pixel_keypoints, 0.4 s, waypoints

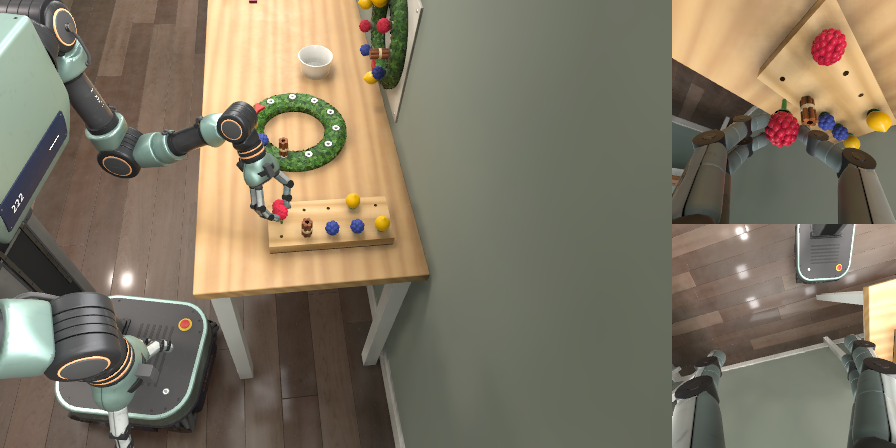R -278 247 667, -7 56 82, 8 -82 57, 126, tips 0 -75 146, 12 74 147, -12 74 147. L -136 -36 1112, 32 78 55, 66 -59 46, 28, tips 0 22 145, 12 -24 147, -12 -23 146. Base. Camera 1048, 6 -56 -82

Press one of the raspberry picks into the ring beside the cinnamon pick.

R282715500291835500324680500 L424373503451425509445438513t500473487i500523491m500523491 B500500500
